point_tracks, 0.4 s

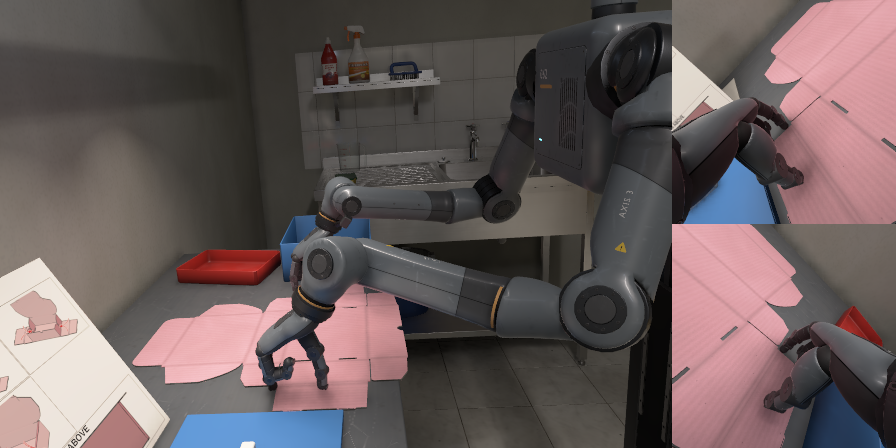R -48 142 1263, 21 95 25, -98 21 1, 46, tips 17 4 124, 27 90 125, 6 44 75, -13 40 67. L -65 250 852, 19 95 23, 97 -14 -19, 46, tips 16 -4 124, 27 -88 125, 6 -44 75, -13 -40 67. Base. Camera 469, -7 -97 -25
0: (303.2, 235.4, 1.234)
1: (328.5, 280.9, 1.263)
2: (300.7, 286.8, 1.264)
3: (0.017, 0.004, 0.124)
4: (0.027, 0.090, 0.125)
5: (0.006, 0.044, 0.075)
6: (-0.013, 0.040, 0.067)
10: (277.6, 311.9, 0.824)
11: (314.0, 379.9, 0.846)
12: (274.0, 383.6, 0.858)
13: (0.016, -0.004, 0.124)
14: (0.027, -0.088, 0.125)
15: (0.006, -0.044, 0.075)
16: (-0.013, -0.040, 0.067)
base: (0.000, 0.000, 0.000)

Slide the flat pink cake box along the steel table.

0: (338.5, 234.8, 1.226)
1: (363.6, 280.1, 1.257)
2: (336.2, 286.3, 1.258)
4: (0.028, 0.086, 0.125)
6: (-0.013, 0.040, 0.068)
10: (327.3, 313.1, 0.817)
11: (364.3, 381.1, 0.838)
12: (323.8, 385.7, 0.851)
14: (0.027, -0.086, 0.125)
15: (0.006, -0.044, 0.076)
16: (-0.013, -0.040, 0.066)
